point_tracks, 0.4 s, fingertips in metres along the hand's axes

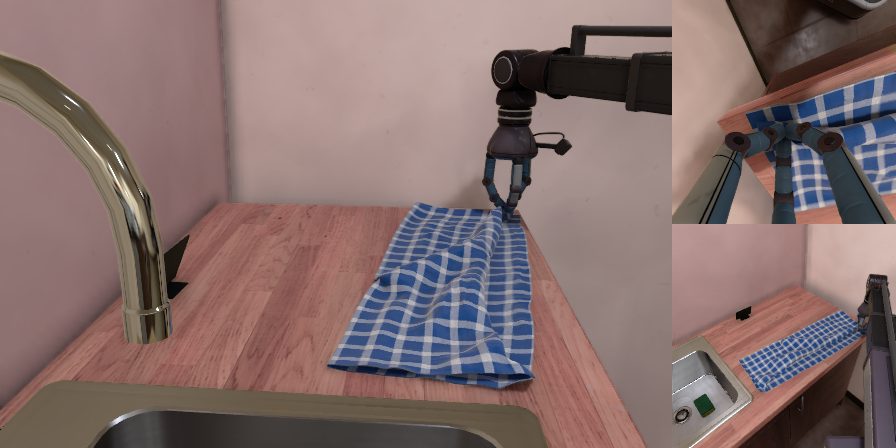R 324 -39 1220, 1 96 29, -85 16 -50, 1, tips 0 -7 147, 7 5 147, -9 5 147. Camera 369, -1 -95 -30
0: (511.8, 139.2, 1.185)
1: (511.2, 201.7, 1.225)
2: (503.0, 203.3, 1.214)
3 thumb: (0.000, -0.007, 0.147)
4 index: (0.007, 0.005, 0.147)
5 middle: (-0.009, 0.005, 0.147)

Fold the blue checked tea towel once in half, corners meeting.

0: (511.2, 147.6, 1.189)
1: (510.3, 209.6, 1.229)
2: (502.7, 211.2, 1.219)
3 thumb: (0.000, 0.002, 0.142)
4 index: (-0.005, -0.003, 0.140)
5 middle: (0.004, -0.003, 0.140)
